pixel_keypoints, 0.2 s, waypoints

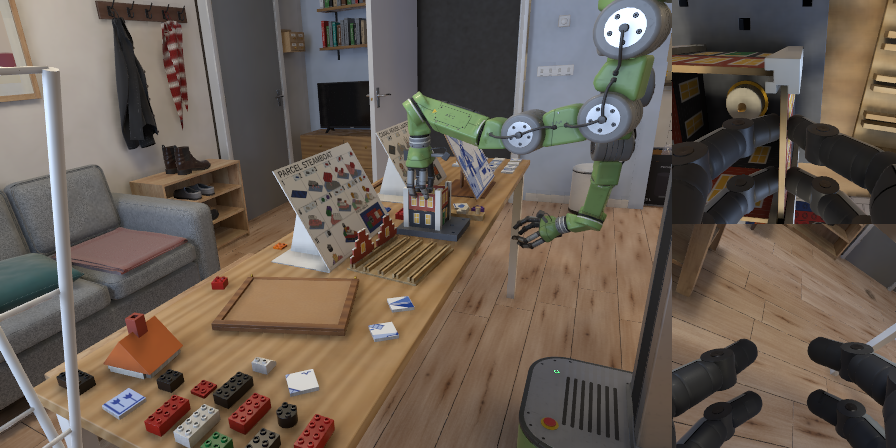R 675 40 1663, -64 23 74, 32 -79 52, 29, tips 18 -23 147, 18 22 147, -18 22 147, -18 -22 147. L 257 -91 1353, 11 90 42, -49 42 -77, 0, tips 18 7 146, 18 -7 146, -18 -7 146, -18 7 146. Base. Camera 1278, -7 -94 -34

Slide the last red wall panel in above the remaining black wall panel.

R712504500680525498681505501t500500500i500500500m500500500r500500500 L583395500582456496586451503t500507500i500493500m500494500r500507501 B500500500
